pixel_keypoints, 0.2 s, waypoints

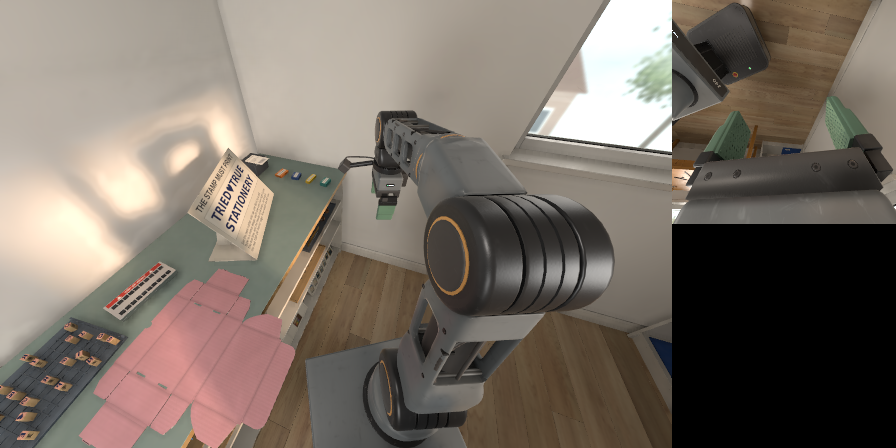R 119 -60 587, 0 70 72, 0 -72 70, 94. Base. Head -11 46. Camera 741, 0 -70 -72

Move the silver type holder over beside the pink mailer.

R552403499 B530502571 E500500
